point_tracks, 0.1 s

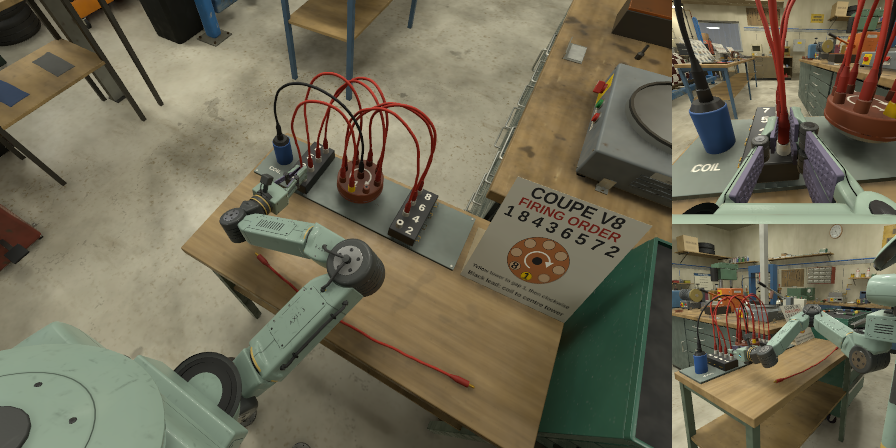R -109 -151 963, 58 -63 52, 81 50 -31, 14. Base. Camera 851, -1 -51 -86
0: (270.0, 195.5, 0.901)
1: (293.4, 169.1, 0.969)
2: (302.4, 174.2, 0.958)
base: (0.000, 0.000, 0.000)

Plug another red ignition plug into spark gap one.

0: (270.3, 195.0, 0.901)
1: (292.4, 167.8, 0.970)
2: (304.0, 174.5, 0.956)
